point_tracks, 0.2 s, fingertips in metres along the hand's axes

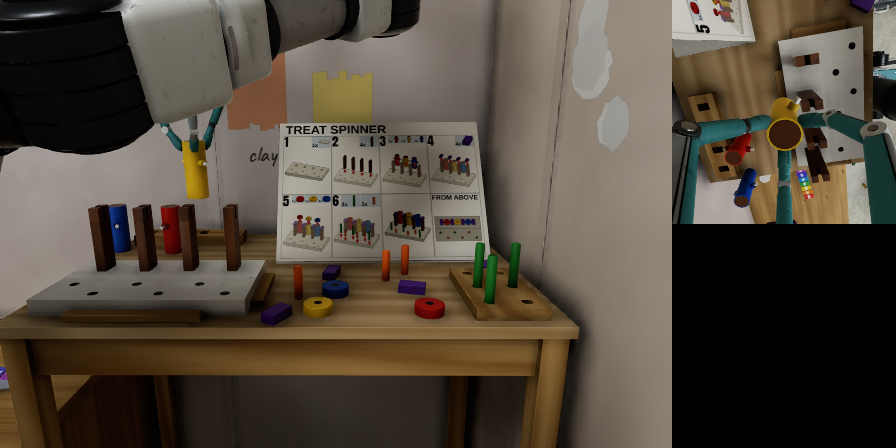R -248 -138 777, 1 97 24, -65 19 -74, 32, tips 0 -22 198, 20 12 199, -19 11 199. Camera 287, -1 -97 -24
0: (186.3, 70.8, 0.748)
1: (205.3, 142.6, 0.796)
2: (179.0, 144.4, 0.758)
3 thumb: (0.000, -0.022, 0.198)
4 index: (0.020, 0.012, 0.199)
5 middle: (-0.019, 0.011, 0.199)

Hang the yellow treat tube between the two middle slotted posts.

0: (168.5, 56.7, 0.722)
1: (184.0, 131.9, 0.766)
2: (166.5, 132.8, 0.735)
3 thumb: (0.000, -0.006, 0.194)
4 index: (-0.003, -0.002, 0.189)
5 middle: (0.005, -0.001, 0.190)
